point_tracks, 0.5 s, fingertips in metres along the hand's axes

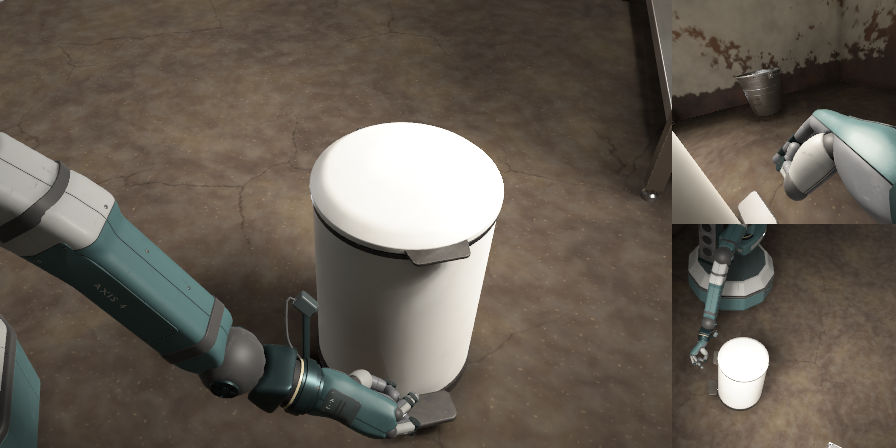R 91 218 830, 62 11 78, 64 50 -58, 0, tips 21 44 80, 17 48 125, 6 43 74. Camera 913, -1 -72 -69
0: (350.2, 408.3, 0.737)
1: (402.6, 392.4, 0.836)
2: (414.0, 402.9, 0.825)
3 thumb: (0.021, 0.044, 0.080)
4 index: (0.017, 0.048, 0.125)
5 middle: (0.006, 0.043, 0.074)

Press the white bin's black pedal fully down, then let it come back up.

0: (349.9, 419.3, 0.753)
1: (401.3, 402.4, 0.852)
2: (412.4, 412.7, 0.841)
3 thumb: (0.021, 0.044, 0.081)
